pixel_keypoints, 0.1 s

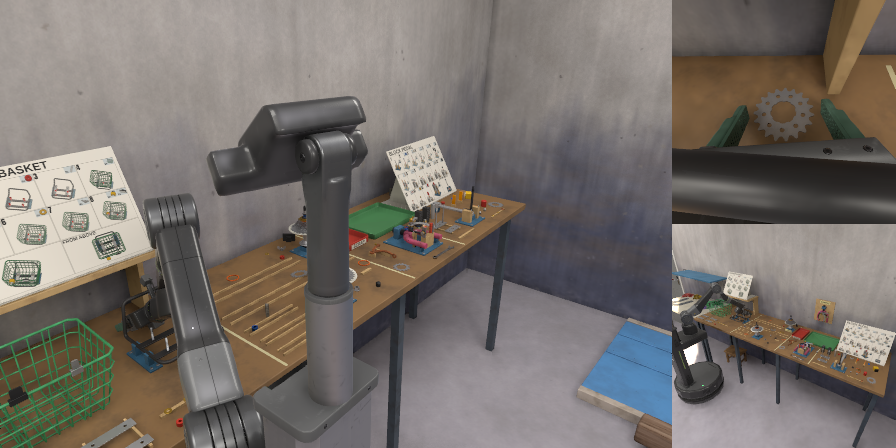R -581 275 1437, -71 31 64, 55 -32 77, 90. Base. Camera 812, -1 -93 -38

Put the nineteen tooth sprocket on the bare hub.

R317629499281653502314627500
